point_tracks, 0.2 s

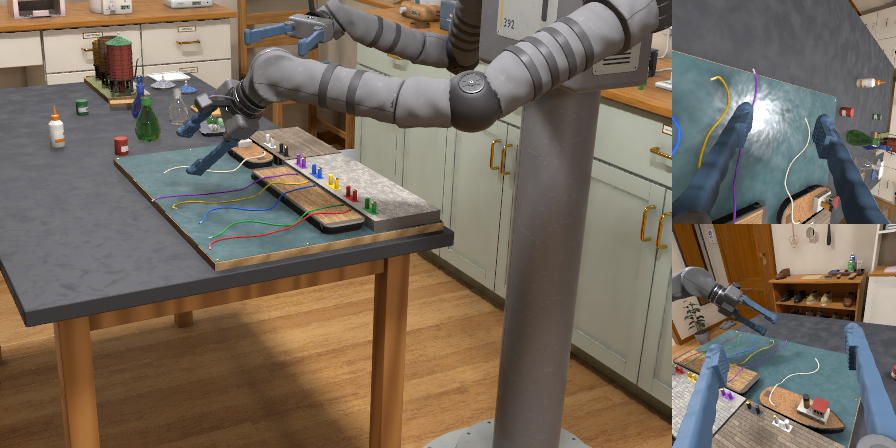R -130 -389 2049, -52 37 -77, -86 -25 45, 124. L -265 -137 1766, -65 46 60, -28 -89 37, 66. Camera 1430, 2 -93 -36
0: (304.7, 29.3, 2.142)
1: (302.7, 47.0, 2.017)
2: (247.0, 35.7, 2.082)
10: (229.7, 114.2, 1.694)
11: (186.1, 128.7, 1.782)
12: (196.6, 168.7, 1.750)

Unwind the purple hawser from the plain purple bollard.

0: (304.8, 29.3, 2.142)
1: (302.6, 47.0, 2.017)
2: (247.0, 35.8, 2.082)
10: (247.9, 89.7, 1.655)
11: (200.4, 96.4, 1.751)
12: (216.2, 155.7, 1.704)
